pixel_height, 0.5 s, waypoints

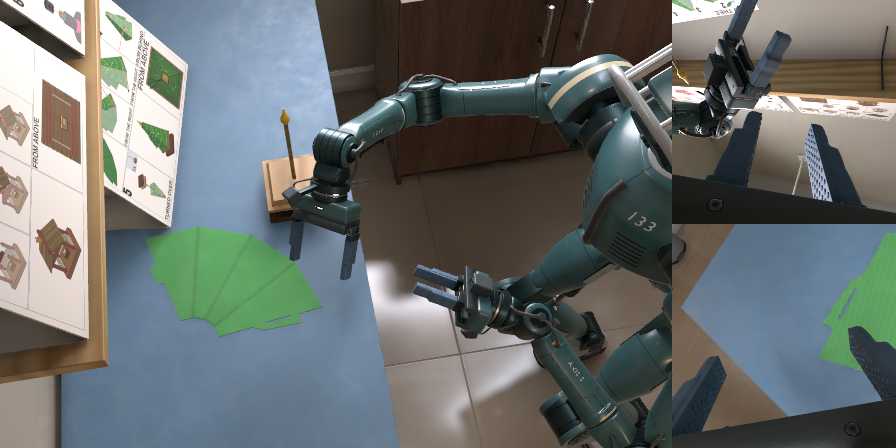R -97 1427 765, -16 74 -65, -83 26 50, 100. L 77 1402 713, -91 -35 22, -7 -39 -92, 37. Base. Camera 1572, -4 86 51, 100 5 0

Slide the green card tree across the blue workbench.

R284277103524513503500 L409296088454449469496
